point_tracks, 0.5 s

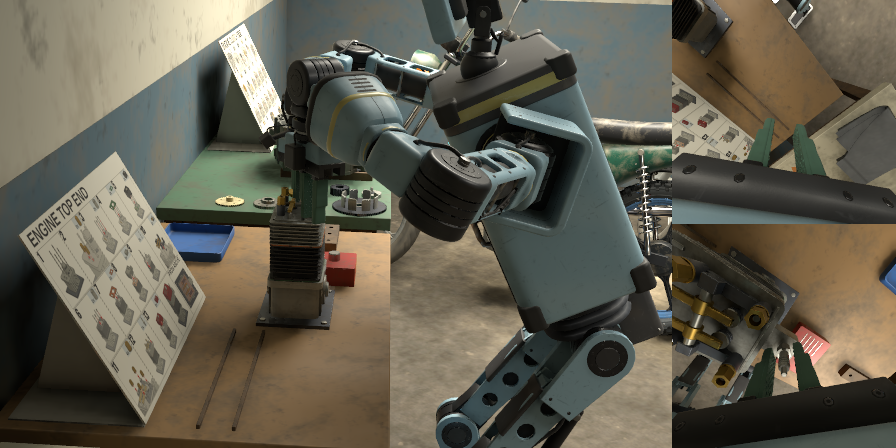R -68 -52 1868, -3 95 32, -67 -26 69, 24. L -36 -18 1435, -3 95 32, 51 29 -81, 25. Base. Camera 760, 3 -95 -32
0: (303.3, 141.1, 1.829)
1: (309.1, 200.4, 1.853)
2: (295.4, 195.4, 1.883)
10: (313.8, 137.7, 1.397)
11: (319.1, 215.9, 1.417)
12: (305.2, 208.0, 1.453)
base: (0.000, 0.000, 0.000)

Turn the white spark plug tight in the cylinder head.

0: (303.3, 141.2, 1.829)
1: (305.3, 199.2, 1.861)
2: (299.1, 196.8, 1.875)
10: (313.8, 137.9, 1.397)
11: (319.1, 216.0, 1.417)
12: (305.1, 208.1, 1.453)
